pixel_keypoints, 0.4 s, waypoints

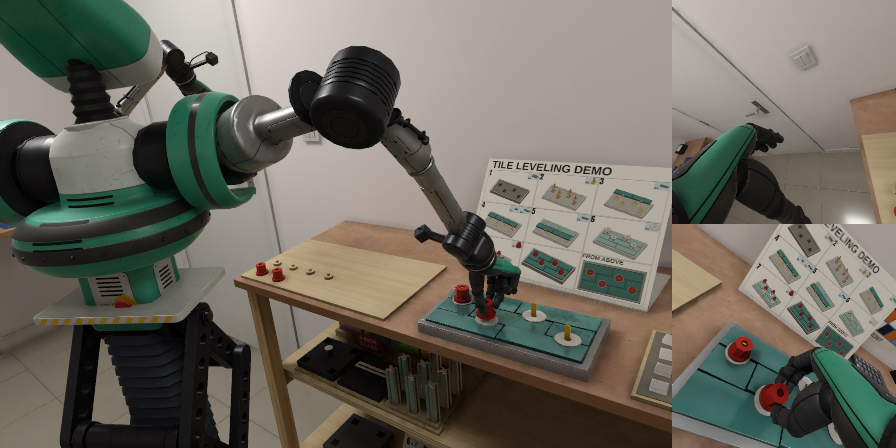R 303 160 917, 12 92 37, 72 -34 61, 22, tips 14 28 124, 25 67 125, 7 62 125, -10 43 56, -22 42 51. L -361 -287 1322, 13 94 33, -18 35 -92, 96, tips 15 12 123, 21 -106 124, 4 -106 125, -13 -107 122, -28 -104 102. Base. Camera 1412, -13 -93 -33

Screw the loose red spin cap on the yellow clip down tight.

R650537500643627495656609505t501494500i499506500m500509500r500498506l501498505 L365286500 B500500500
